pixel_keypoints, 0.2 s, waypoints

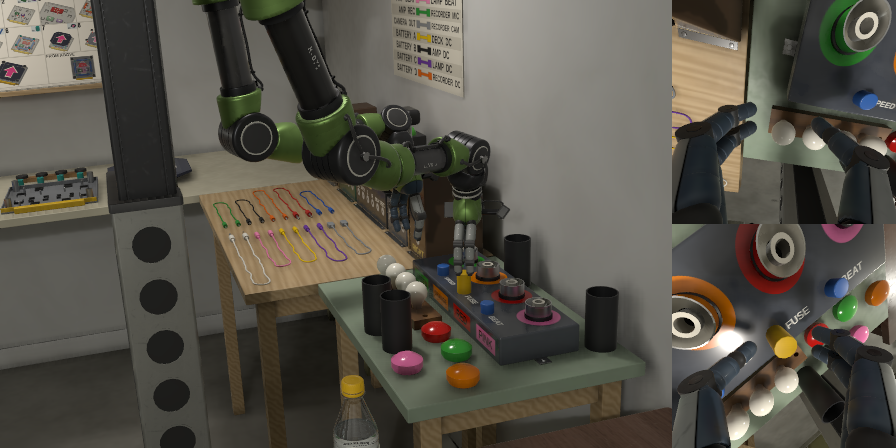R 263 88 1694, -3 100 -6, -24 -6 -97, 60, tips 0 -39 145, 12 38 146, -12 38 147. L 165 11 1889, 7 95 30, 37 26 -89, 60, tips 0 39 146, 12 -38 146, -12 -38 146. Base. Camera 713, -6 -95 -30

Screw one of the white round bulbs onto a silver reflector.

R624454497625544498624542493t500501500i500500500m500501500 L571427497581512497563496500t500500500i500500500m500500500 B500500500
